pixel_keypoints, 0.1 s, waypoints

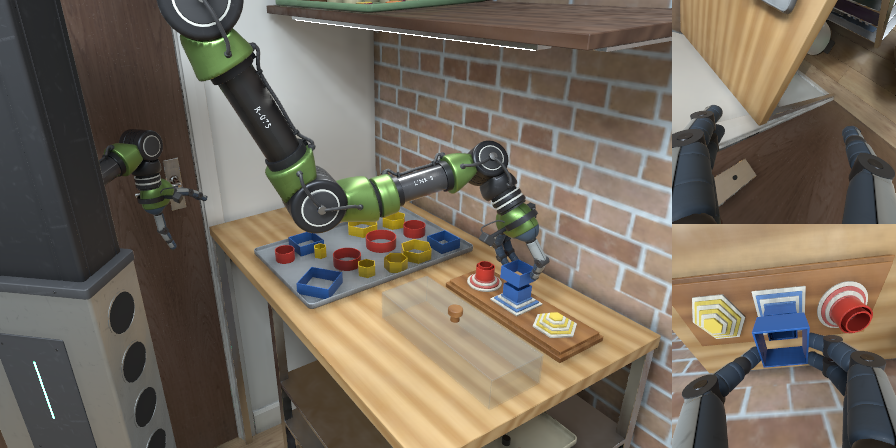R 382 87 1124, 27 80 53, -50 -36 79, 45, tips 0 -31 145, 12 31 147, -12 31 147. L -390 -10 1421, 42 51 75, -39 85 -35, 126, tips 0 75 145, 12 -74 147, -12 -74 147. Base. Camera 682, -4 -90 -43

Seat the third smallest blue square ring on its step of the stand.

R678494501693572506675556496t500508499i500492499m500494499 L320455500336529500364458500 B500500500
